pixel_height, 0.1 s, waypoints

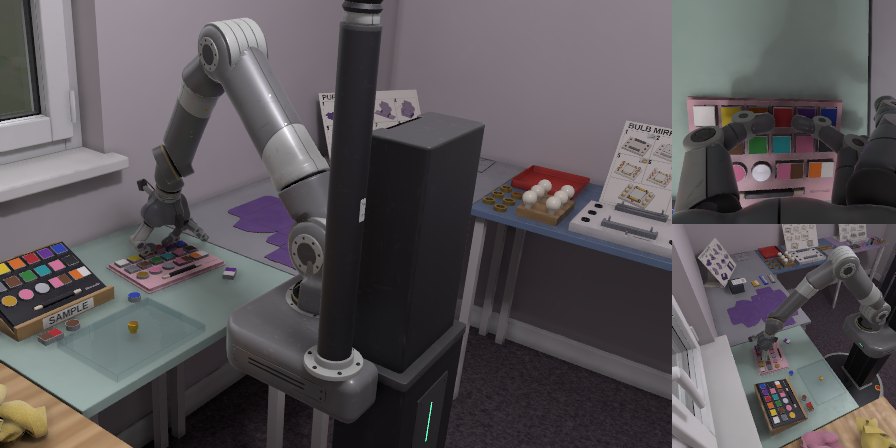R -394 729 1522, -22 93 31, 67 -8 74, 19, tips 0 -23 158, 30 117 162, 0 19 160, -30 118 163. Base. Camera 756, 3 39 92, 100 -7 0

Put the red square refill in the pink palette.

R158247025500499500497t500501500i500500500m500499499r500500500 B500500500
